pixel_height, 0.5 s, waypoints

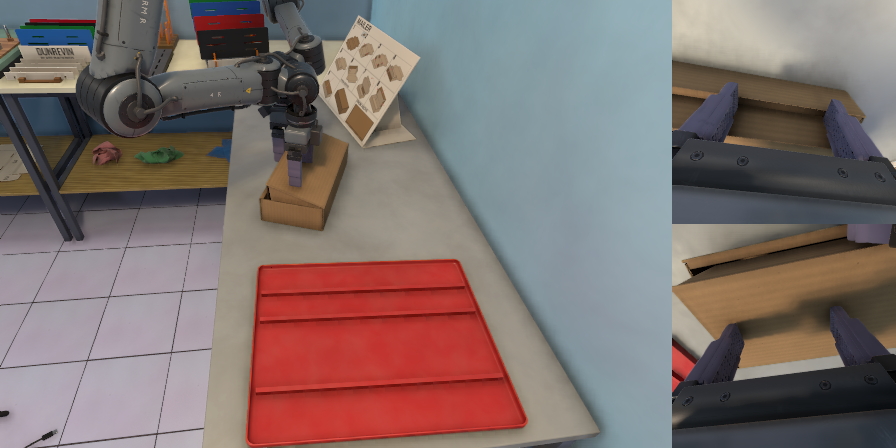R -56 550 822, 0 100 0, 20 0 98, 94. L -106 577 963, 0 100 0, 21 0 98, 93. Base. Camera 657, 3 66 75, 100 -5 0

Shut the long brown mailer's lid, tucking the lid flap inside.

R300172095499499500500 L284143089499499495501 B500500500
